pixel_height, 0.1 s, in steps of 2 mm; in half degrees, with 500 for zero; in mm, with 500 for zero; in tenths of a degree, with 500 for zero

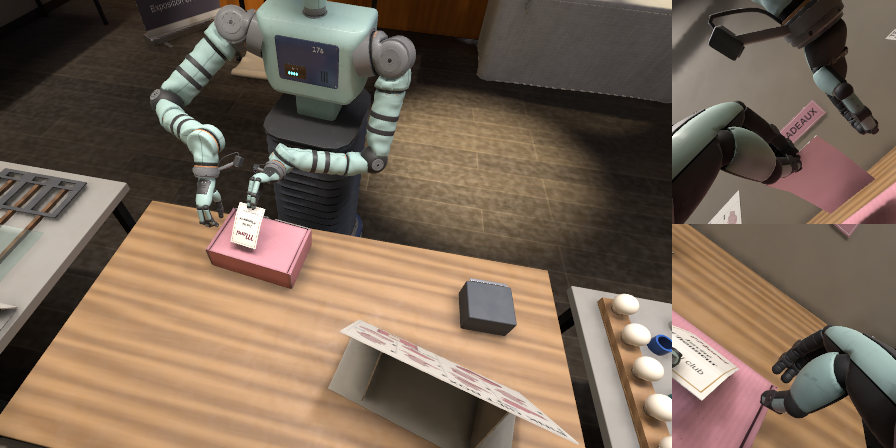R -293 746 605, 18 98 -12, -29 -6 -95, 20, tips 13 23 105, 18 56 105, 3 55 105. L -203 722 637, -26 50 -83, 15 87 48, 0, tips 13 -34 104, 17 -42 105, 3 -43 105. Base. Camera 1689, 3 78 62, 100 -4 0

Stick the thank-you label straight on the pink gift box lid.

R216218472500500500499t500500500i500500500m500500500 L251205482500499500501t502487495i499508496m501504498 B500500500
